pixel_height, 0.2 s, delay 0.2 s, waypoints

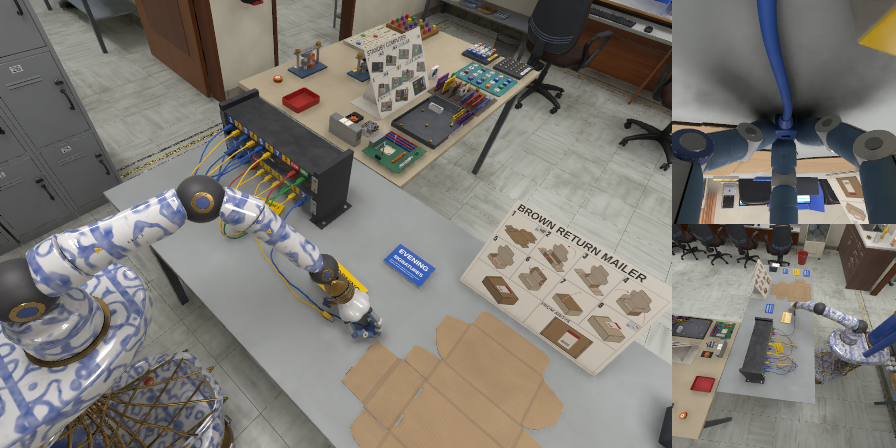R 181 926 402, 60 76 -26, 70 -33 63, 8, tips 0 -14 145, 13 9 146, -5 3 146. Base. Camera 944, 6 77 64, 100 -8 0

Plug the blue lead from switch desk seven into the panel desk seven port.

R374324046500500501492t500507497i491494495m507496496 B500500500
